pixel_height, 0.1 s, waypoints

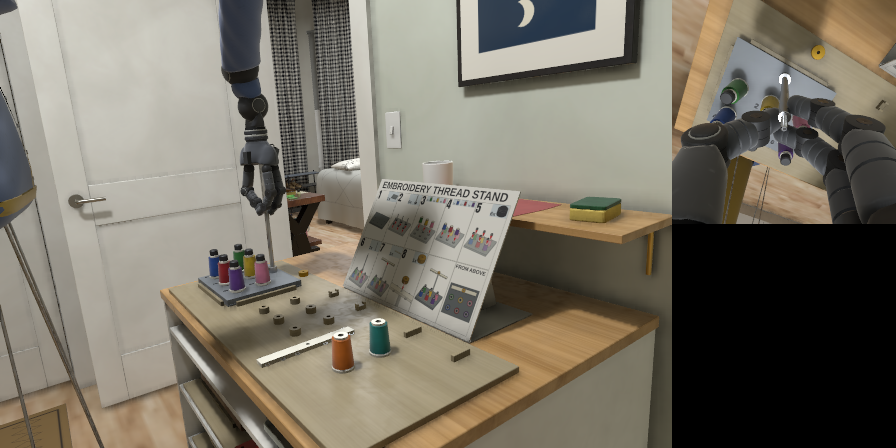R -210 208 1226, -1 100 0, 85 1 -53, 0, tips 0 -11 175, 15 12 178, -15 0 174. Camera 422, -2 21 98, 100 8 0

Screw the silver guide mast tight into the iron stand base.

R262207214498575499500t500519490i500481491m500493496
